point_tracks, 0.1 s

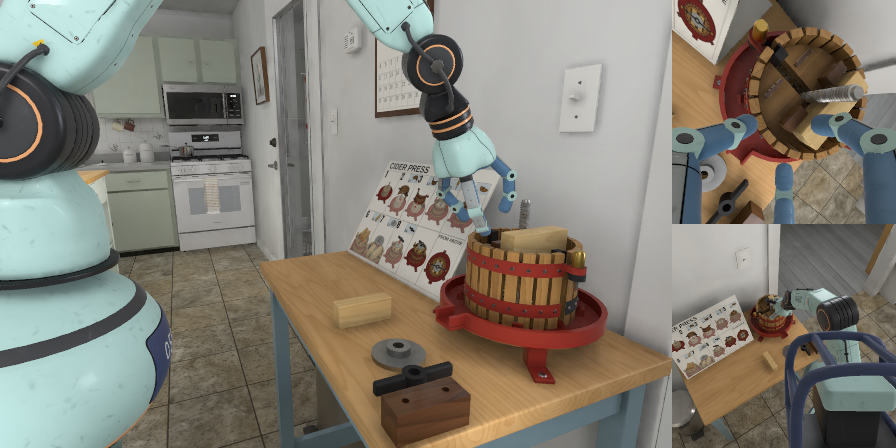R 236 -14 636, 43 82 39, 60 6 -80, 55, tips 0 -35 146, 31 18 146, -31 18 146. Base. Camera 351, -2 -97 -22
0: (459.2, 147.9, 0.590)
1: (462.1, 213.3, 0.666)
2: (504.1, 215.4, 0.607)
3: (0.000, -0.035, 0.146)
4: (0.031, 0.018, 0.146)
5: (-0.031, 0.018, 0.146)
base: (0.000, 0.000, 0.000)

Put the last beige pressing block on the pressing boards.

0: (421.3, 164.3, 0.611)
1: (429.7, 228.5, 0.681)
2: (471.0, 224.6, 0.628)
